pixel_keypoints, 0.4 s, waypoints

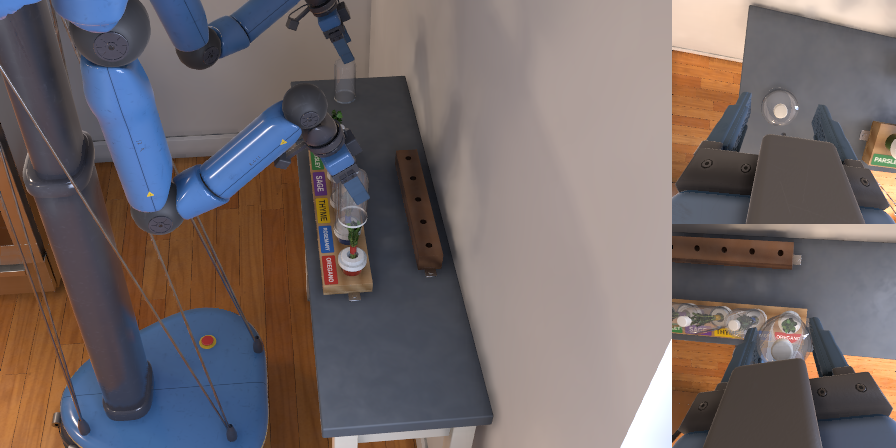R 34 -73 1546, 38 55 74, 33 67 -67, 57. L 25 -435 2062, 40 62 67, 9 70 -71, 73. Base. Camera 2147, 0 -71 -71

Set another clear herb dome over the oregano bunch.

R493389507511431505524467508 L489210520 B500500500
